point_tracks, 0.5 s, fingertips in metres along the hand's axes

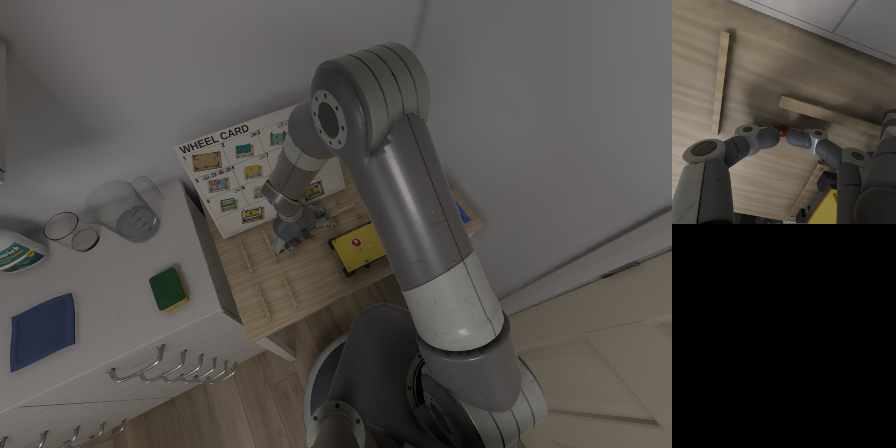R -114 52 934, 0 46 89, 75 -59 30, 6, tips 0 -17 158, 30 121 160, 0 13 160, -30 120 161. Base. Head 20 62. Camera 860, 0 -47 -88
0: (292.5, 221.5, 0.828)
1: (294.0, 242.7, 0.930)
2: (300.9, 237.4, 0.938)
3 thumb: (0.000, -0.017, 0.158)
4 index: (0.030, 0.121, 0.160)
5 middle: (0.000, 0.013, 0.160)
6 ring: (-0.030, 0.120, 0.161)
base: (0.000, 0.000, 0.000)
head: (0.354, 1.085)

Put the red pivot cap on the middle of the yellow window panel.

0: (293.5, 216.2, 0.799)
1: (295.8, 238.0, 0.902)
2: (301.2, 233.9, 0.908)
3 thumb: (0.000, -0.015, 0.157)
4 index: (0.030, 0.118, 0.162)
5 middle: (0.000, 0.010, 0.159)
6 ring: (-0.030, 0.116, 0.164)
